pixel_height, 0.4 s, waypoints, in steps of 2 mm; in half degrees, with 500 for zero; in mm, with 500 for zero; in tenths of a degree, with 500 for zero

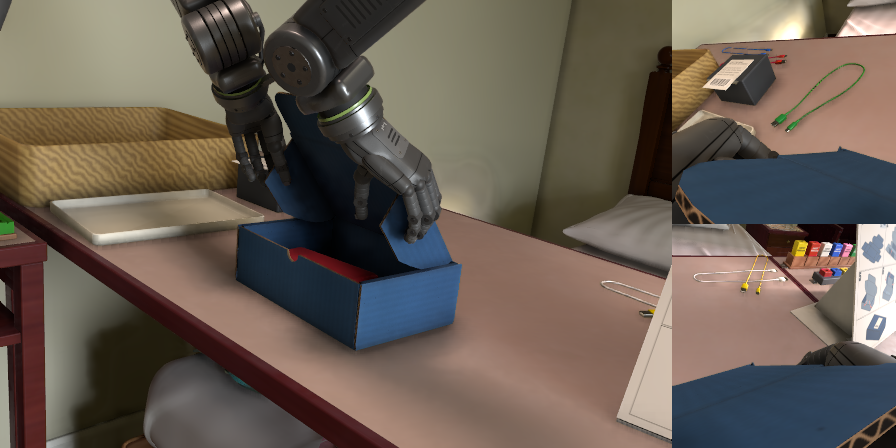R 76 191 728, -1 93 38, 97 9 -21, 48, tips 13 9 105, 17 75 103, 3 64 106, -10 65 103, -23 68 92. L -51 191 884, 36 93 -6, 5 -8 -100, 2, tips 18 -29 106, 23 -45 106, 4 -42 103, -10 -37 102, -23 -40 92. Base. Camera 1124, 3 27 96, 100 -10 0

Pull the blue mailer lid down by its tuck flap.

R389216466500499501532t499481498i500514501m500526499r500523500l500518495 L280176466499502500499t490482494i493514494m500500500r500500500l500500500 B500500500
